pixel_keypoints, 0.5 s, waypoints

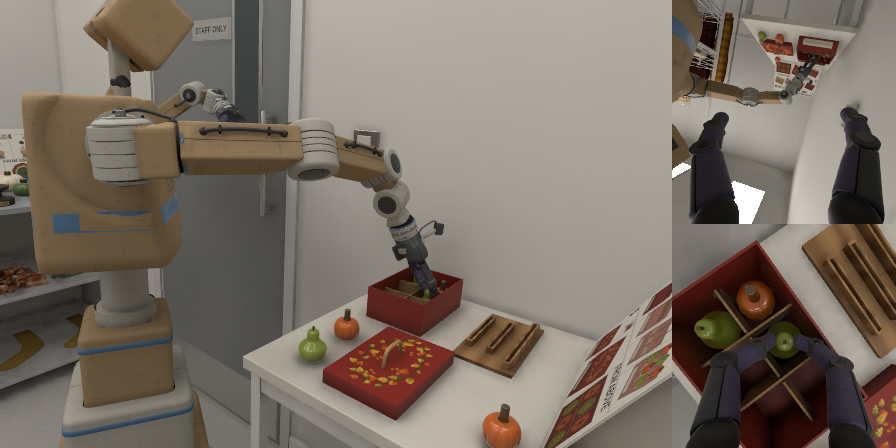R 211 151 1009, 40 87 29, 23 21 -95, 16, tips 0 -16 146, 0 17 146. L -257 -259 1272, 55 55 -62, 69 12 72, 126, tips 0 75 146, 0 -74 147. Base. Camera 450, 5 -97 -25

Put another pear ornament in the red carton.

R573531500587593503594604497t500497500i500503500 L393339500430374500388353500 B500500500
